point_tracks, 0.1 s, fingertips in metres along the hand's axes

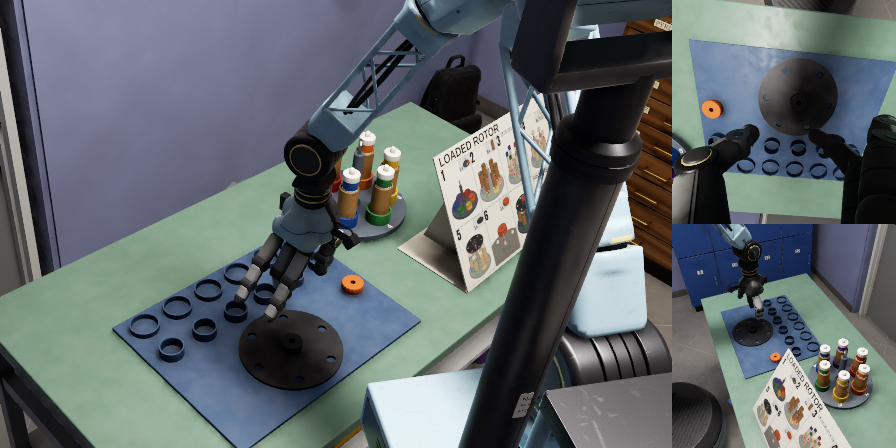R -58 95 1456, -10 78 62, -66 42 -62, 67, tips 0 -46 176, 30 117 164, 0 44 178, -30 125 157. Camera 2007, 10 -78 -62
0: (307.9, 224.0, 1.381)
1: (319.0, 265.0, 1.483)
2: (285.9, 287.3, 1.429)
3 thumb: (0.000, -0.046, 0.176)
4 index: (0.030, 0.117, 0.164)
5 middle: (0.000, 0.044, 0.178)
6 ring: (-0.030, 0.125, 0.157)

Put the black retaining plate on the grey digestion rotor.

0: (300.8, 251.9, 1.378)
1: (311.7, 291.1, 1.480)
2: (278.5, 314.5, 1.425)
4 index: (0.030, 0.121, 0.160)
6 ring: (-0.030, 0.125, 0.158)
